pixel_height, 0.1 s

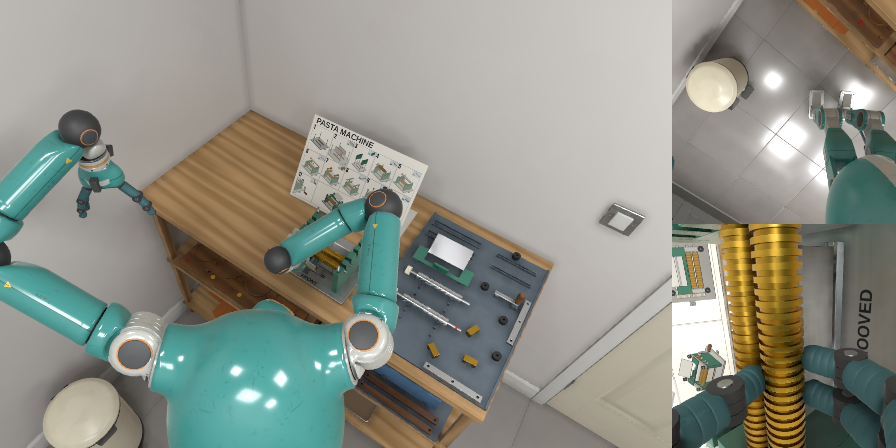R 8 1153 814, 40 70 59, -39 71 -58, 18, tips 0 -18 144, 12 17 146, -12 17 146. L -450 841 699, 0 100 0, 100 0 4, 126, tips 0 75 145, 12 -74 147, -12 -74 147. Base. Camera 1249, 5 78 63, 100 -6 0

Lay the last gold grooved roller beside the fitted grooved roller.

R314253094500500500487t500501500i500499500m500499500 L116208408 B500500500
